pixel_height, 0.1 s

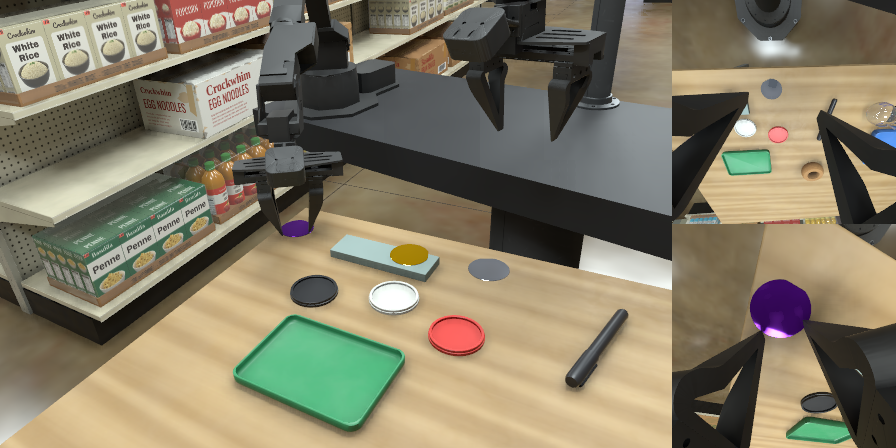R -93 401 708, -1 99 -10, 100 2 8, 38. L 194 232 603, 5 100 -1, 67 -4 -74, 66. Camera 415, -4 49 87, 100 8 0

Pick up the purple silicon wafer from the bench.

R298220014501494500501 L524125183500500500500
